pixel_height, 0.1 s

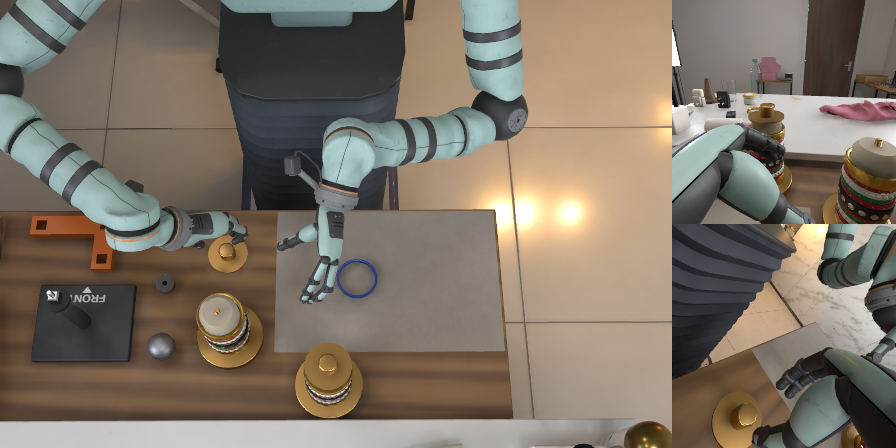R -193 1199 447, 1 100 1, 97 -1 26, 42, tips 13 12 105, 18 67 106, 3 67 105. L -61 1132 370, -64 67 -37, -42 10 90, 81, tips 12 8 104, 17 -86 105, 3 -87 105. Base. Camera 1283, 0 93 37, 100 0 0

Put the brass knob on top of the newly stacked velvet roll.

R220240069499488501499t500500500i500501500m500499500 L294270151t500499500i500500500m500500500 B500500500
